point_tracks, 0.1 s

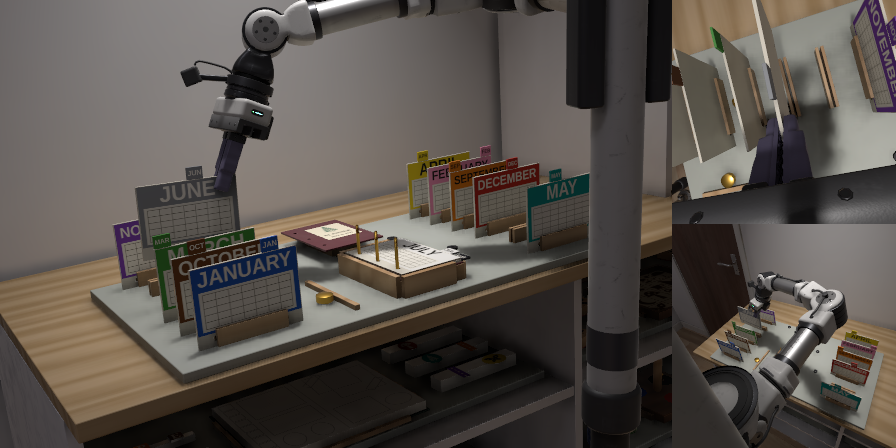R -166 -60 1209, -28 96 2, -48 -16 87, 2. Base. Camera 418, -8 -96 -26
0: (243.8, 101.5, 1.206)
1: (223.2, 182.2, 1.199)
2: (217.7, 180.5, 1.218)
base: (0.000, 0.000, 0.000)

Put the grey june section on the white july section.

0: (256.9, 80.1, 1.205)
1: (229.8, 158.0, 1.189)
2: (226.3, 157.9, 1.207)
